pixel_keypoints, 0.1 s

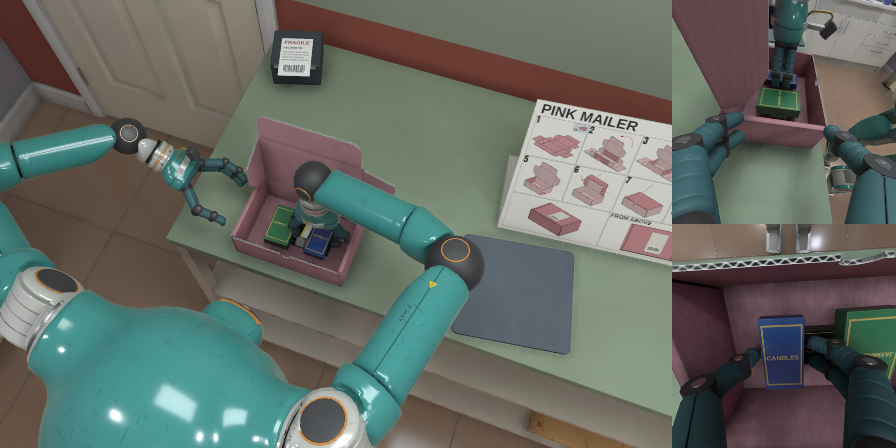R -35 28 1316, 2 45 89, -93 -31 18, 52, tips 0 -35 146, 12 34 147, -12 35 146. L -221 -52 1286, 80 51 31, -32 80 -50, 88, tips 0 53 145, 12 -52 146, -12 -52 146. Base. Camera 1232, -2 -44 -90

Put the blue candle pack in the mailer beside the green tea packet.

R480477495500525495465507496i500500500m500501500 L343415500383492500404431500t500500500i500500500m500500500 B500500500
